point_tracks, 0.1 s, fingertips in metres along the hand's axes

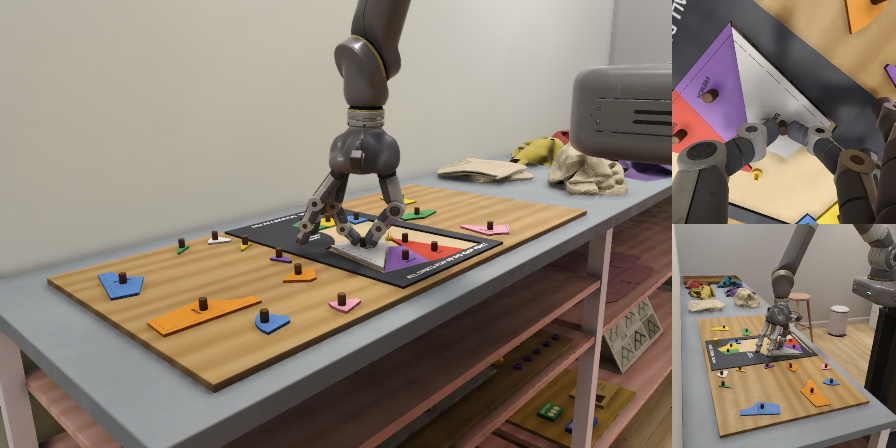R 44 15 953, -1 96 27, -97 -8 22, 6, tips 0 -17 175, 30 95 177, 0 12 178, -30 95 176. Base. Camera 315, -3 -96 -26
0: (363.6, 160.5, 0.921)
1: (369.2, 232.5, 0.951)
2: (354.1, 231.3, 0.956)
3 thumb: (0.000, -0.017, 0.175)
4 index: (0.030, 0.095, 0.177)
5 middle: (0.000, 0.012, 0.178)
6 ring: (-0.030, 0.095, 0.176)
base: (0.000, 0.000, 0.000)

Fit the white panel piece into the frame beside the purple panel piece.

0: (363.6, 163.7, 0.923)
1: (367.5, 235.3, 0.953)
2: (355.8, 234.3, 0.957)
3 thumb: (0.000, -0.008, 0.171)
5 middle: (0.000, -0.001, 0.172)
6 ring: (-0.030, 0.095, 0.177)
